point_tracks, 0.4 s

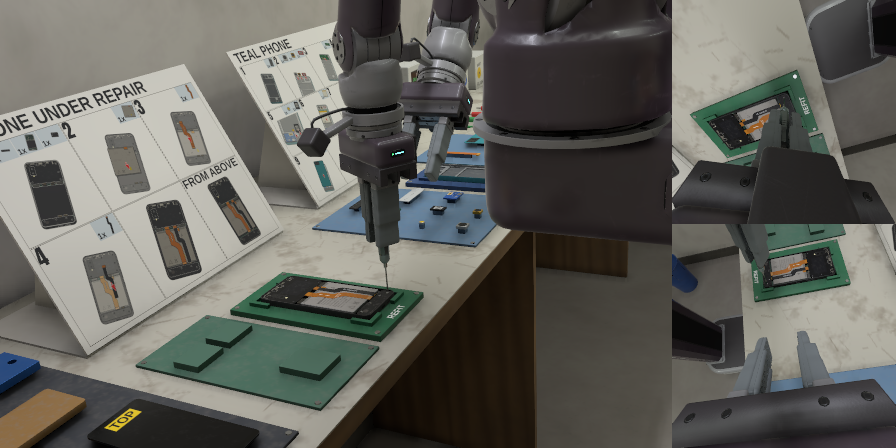R 112 -75 1093, -26 92 -28, -87 -10 48, 32. L 55 10 953, 9 93 34, 47 26 -84, 12. Base. Camera 428, -9 -94 -34
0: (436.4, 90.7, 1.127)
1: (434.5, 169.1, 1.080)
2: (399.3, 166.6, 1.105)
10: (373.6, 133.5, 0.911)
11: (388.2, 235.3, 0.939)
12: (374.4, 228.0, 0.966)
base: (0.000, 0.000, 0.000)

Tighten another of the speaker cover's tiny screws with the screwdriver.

0: (436.3, 90.7, 1.127)
1: (434.5, 169.1, 1.080)
2: (399.3, 166.6, 1.105)
10: (375.5, 133.8, 0.911)
11: (391.1, 232.0, 0.950)
12: (374.3, 232.2, 0.954)
